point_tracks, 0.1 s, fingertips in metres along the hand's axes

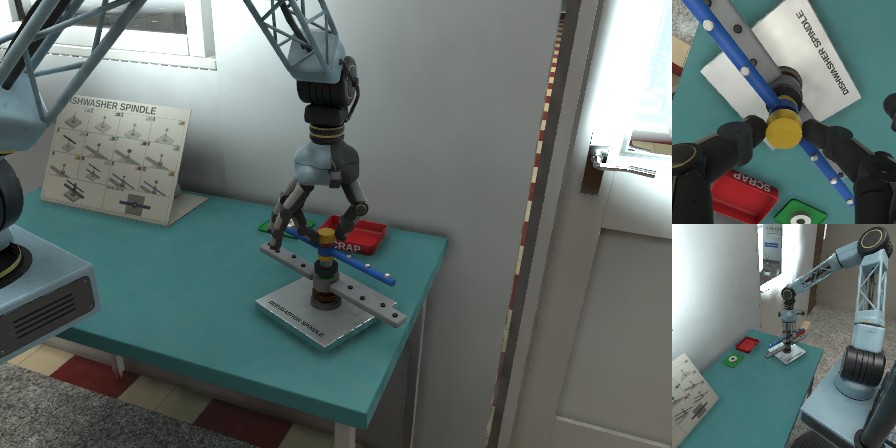R -18 12 1069, -1 89 45, -99 4 -11, 29, tips 0 -27 175, 30 94 176, 0 25 178, -30 98 175. Camera 669, 1 -89 -45
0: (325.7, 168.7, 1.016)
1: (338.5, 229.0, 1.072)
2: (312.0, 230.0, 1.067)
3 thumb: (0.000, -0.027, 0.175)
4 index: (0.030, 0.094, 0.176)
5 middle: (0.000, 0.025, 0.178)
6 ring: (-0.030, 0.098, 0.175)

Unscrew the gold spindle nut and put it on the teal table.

0: (325.7, 168.9, 1.016)
1: (338.5, 230.1, 1.068)
2: (312.1, 229.0, 1.070)
3 thumb: (0.000, -0.028, 0.175)
5 middle: (0.000, 0.024, 0.177)
